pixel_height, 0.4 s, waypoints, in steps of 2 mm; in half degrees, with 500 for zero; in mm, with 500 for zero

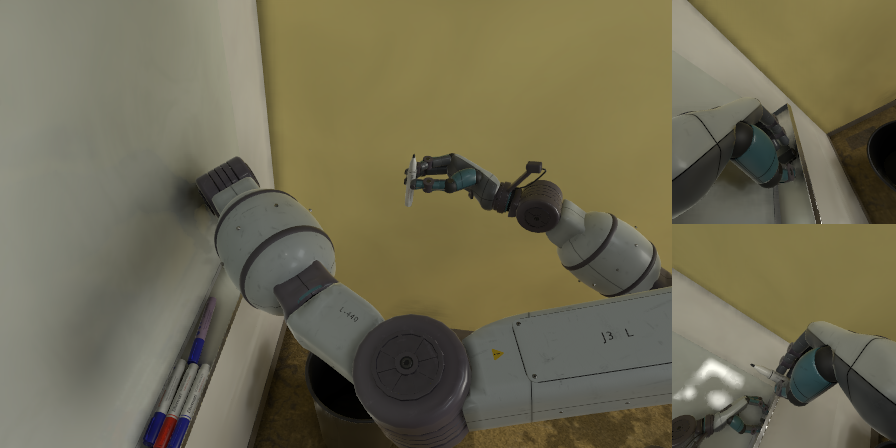R 165 591 846, -98 0 -22, -22 0 98, 11, tips 22 42 153, 31 72 155, 7 74 155. L -187 691 769, -16 99 2, 1 2 -100, 37, tips 21 -29 154, 30 -86 155, 6 -87 155. Camera 1427, 0 64 76, 100 0 0

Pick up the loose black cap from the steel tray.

R415178418500500500489t502525491i499483493m500491496 L246241365500500500499t500500499i500500500m500500500
